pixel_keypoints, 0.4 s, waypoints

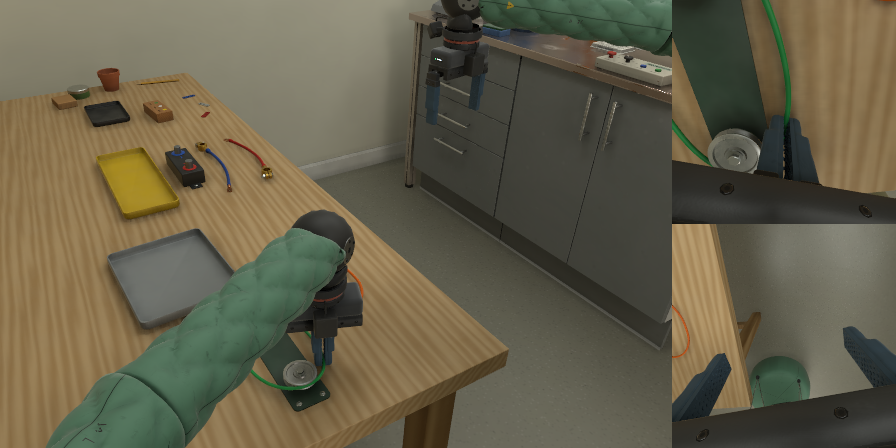R 225 -217 1080, 0 85 53, 78 -33 53, 110. L -20 201 865, 0 85 53, 99 -8 13, 4. Camera 651, 0 -85 -53

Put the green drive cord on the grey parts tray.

R623234500592341500638318500 L489607455496702457482703460
